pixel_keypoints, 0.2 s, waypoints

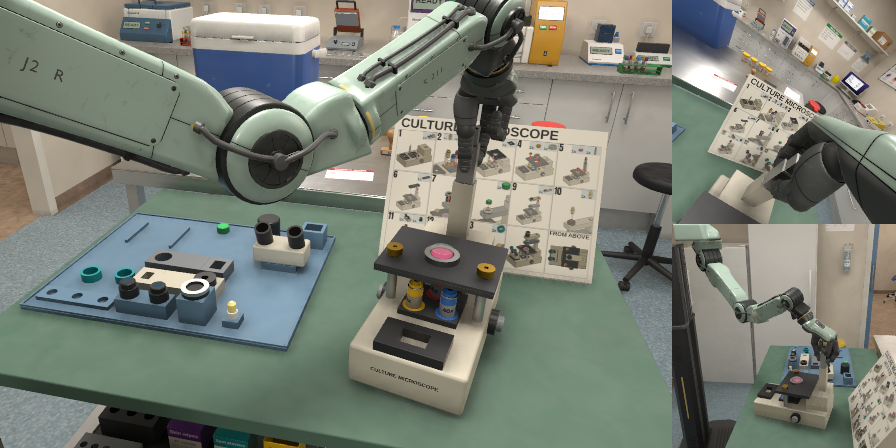R 214 -108 856, -4 89 46, 45 -40 80, 16, tips 19 38 149, 31 73 150, 8 74 150, -14 52 67. Camera 561, 3 -89 -45

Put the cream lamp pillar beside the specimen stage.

R641296504629409511631404498t503528489i498485495m499487494r500500500
